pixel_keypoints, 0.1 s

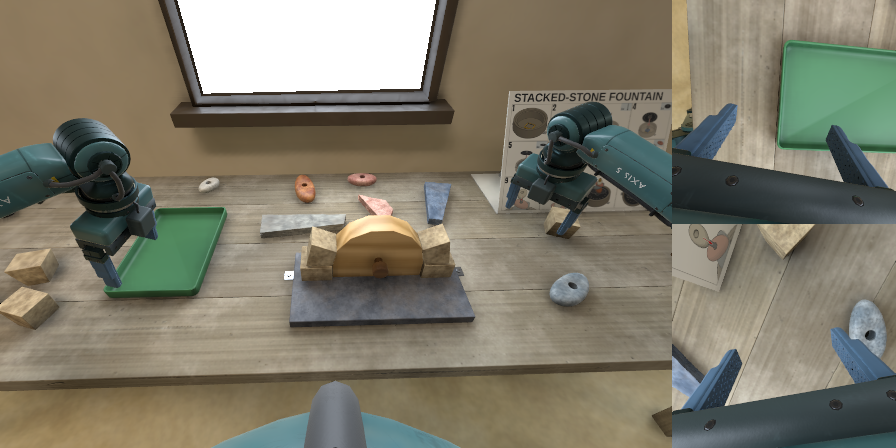R 411 -20 616, 21 61 76, 62 52 -58, 96. L -347 53 512, -23 69 69, 12 -68 72, 96. Base. Head 0 42. Camera 511, 0 -74 -67

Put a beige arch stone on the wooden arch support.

R729429513681464517740500531 L249483489286517488236595485 B500500500 E499500
